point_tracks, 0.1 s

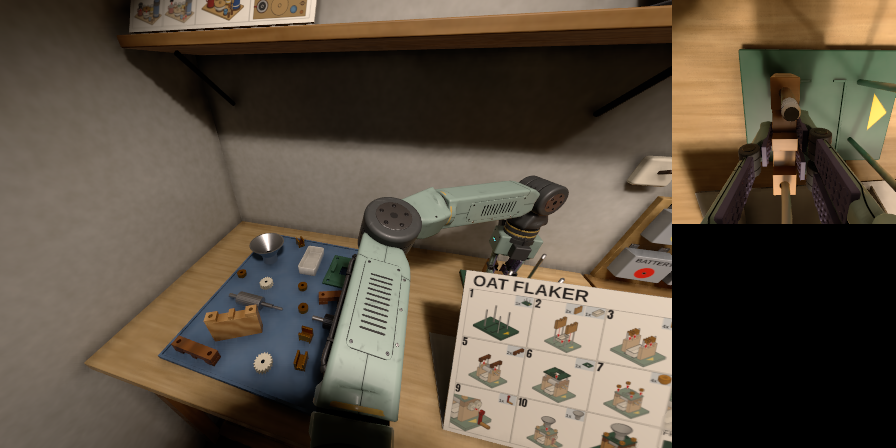R 439 143 615, 3 83 56, 96 13 -24, 22. Base. Camera 549, 0 -83 -56
0: (513.0, 240.6, 0.548)
1: (486.4, 273.7, 0.620)
2: (503.7, 276.4, 0.610)
base: (0.000, 0.000, 0.000)

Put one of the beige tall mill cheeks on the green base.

0: (494.9, 237.1, 0.561)
1: (471.8, 270.0, 0.631)
2: (484.3, 272.3, 0.624)
base: (0.000, 0.000, 0.001)
